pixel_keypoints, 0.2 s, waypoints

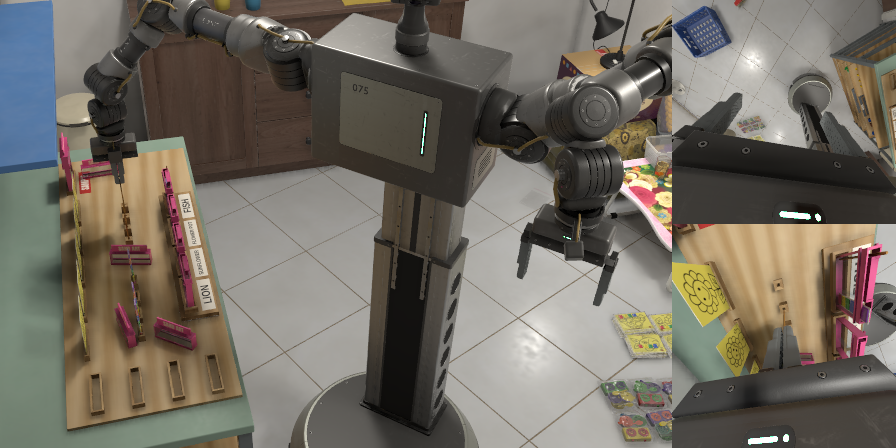R -564 -119 2175, -2 77 63, 96 -15 22, 2. L 345 90 1286, -2 78 62, -87 -32 37, 110. Base. Camera 1439, 2 -78 -62

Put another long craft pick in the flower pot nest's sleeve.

R280353487282412487293411488 L737495500681565500763608500 B500500500
